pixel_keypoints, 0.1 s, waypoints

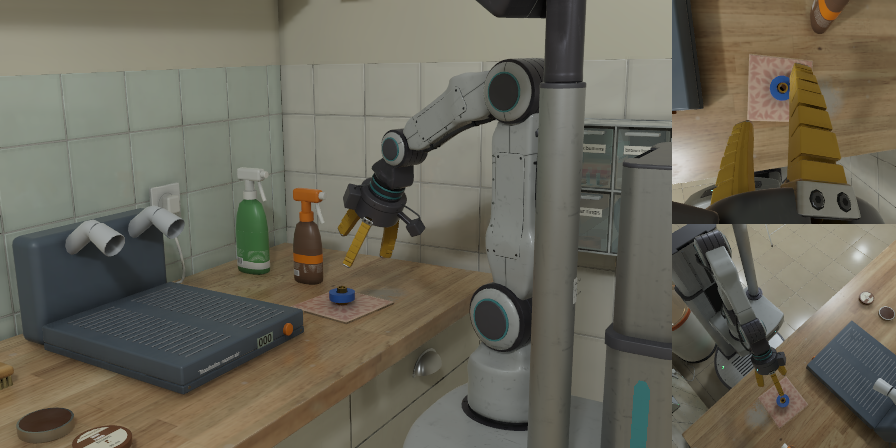R 43 51 1439, -31 75 58, 40 -46 80, 81. Camera 492, -2 -98 -22

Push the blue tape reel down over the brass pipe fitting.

R545465497513555500532519496
